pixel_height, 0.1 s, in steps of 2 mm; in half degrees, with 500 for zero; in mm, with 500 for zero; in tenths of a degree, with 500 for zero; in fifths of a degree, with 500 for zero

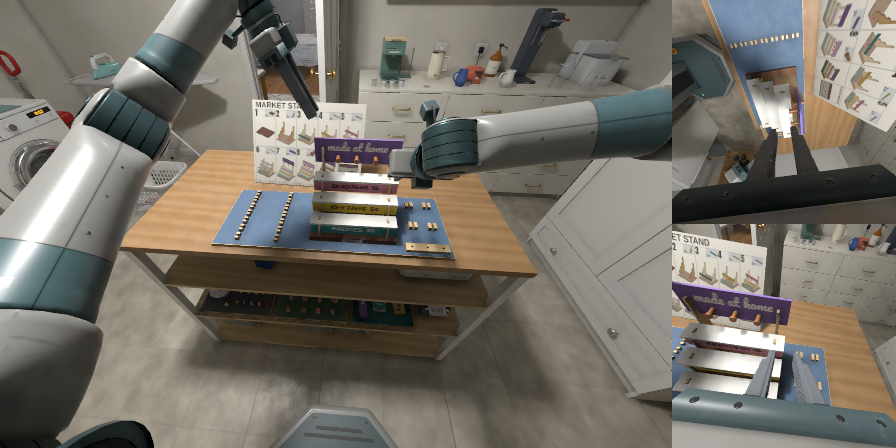R 178 338 507, 5 67 74, 100 0 -8, 32. L -60 206 594, 47 88 -4, 8 0 100, 25. Base. Head 4 45. Camera 1391, 0 71 70, 100 0 0

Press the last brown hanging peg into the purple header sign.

done
